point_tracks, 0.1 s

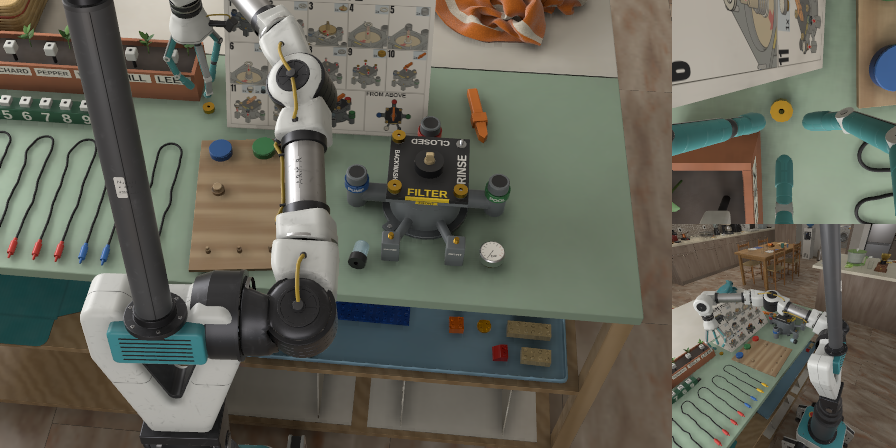R -277 -290 1830, 2 58 82, -58 67 -46, 36, tips 0 -24 199, 21 12 200, -21 12 200. Base. Camera 1411, -2 -57 -82
0: (192.9, 40.6, 1.732)
1: (210.6, 75.7, 1.843)
2: (193.0, 91.8, 1.817)
3: (0.000, -0.024, 0.199)
4: (0.021, 0.012, 0.200)
5: (-0.021, 0.012, 0.200)
base: (0.000, 0.000, 0.000)

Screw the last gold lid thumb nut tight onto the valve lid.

0: (196.6, 53.6, 1.763)
1: (213.9, 87.0, 1.874)
2: (196.6, 103.1, 1.848)
3: (0.000, -0.025, 0.199)
